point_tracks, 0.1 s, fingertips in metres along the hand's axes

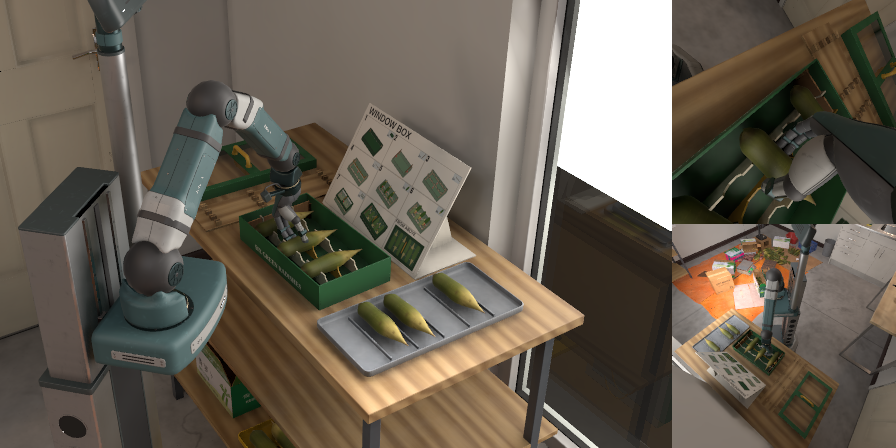R -93 37 2345, 46 87 16, -46 8 88, 48, tips 15 15 124, 24 78 126, 7 78 125. Base. Camera 2199, 0 -84 -54
0: (274.6, 195.1, 2.326)
1: (303.3, 236.9, 2.315)
2: (291.5, 238.6, 2.375)
3 thumb: (0.015, 0.015, 0.124)
4 index: (0.024, 0.078, 0.126)
5 middle: (0.007, 0.078, 0.125)
base: (0.000, 0.000, 0.000)

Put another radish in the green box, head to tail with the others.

0: (272.4, 190.7, 2.322)
1: (301.3, 232.4, 2.312)
2: (289.4, 234.3, 2.372)
